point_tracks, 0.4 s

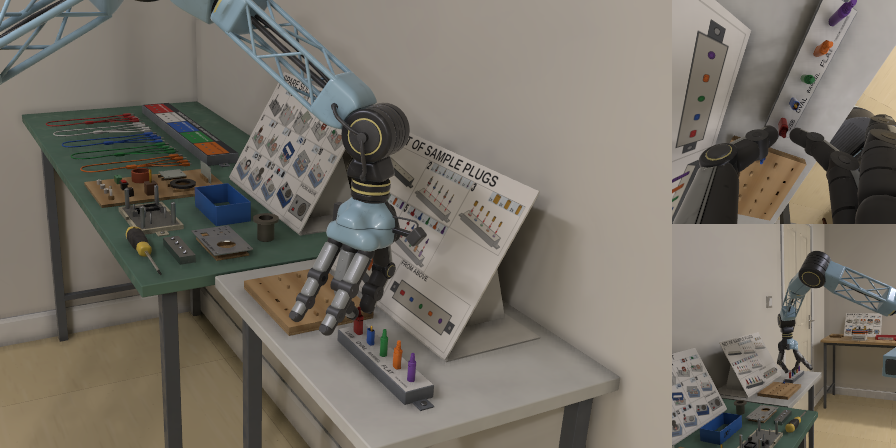R 38 126 1366, -8 95 31, -65 19 -74, 15, tips 0 -20 176, 30 115 165, 0 18 178, -30 115 165. Camera 676, 3 -93 -36
0: (365.6, 230.8, 1.328)
1: (365.6, 299.2, 1.378)
2: (352.0, 304.8, 1.353)
3: (0.000, -0.020, 0.176)
4: (0.030, 0.115, 0.165)
5: (0.000, 0.018, 0.178)
6: (-0.030, 0.115, 0.165)

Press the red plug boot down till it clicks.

0: (359.9, 226.8, 1.316)
1: (363.6, 293.9, 1.371)
2: (349.9, 300.8, 1.346)
4: (0.030, 0.122, 0.160)
6: (-0.030, 0.122, 0.160)
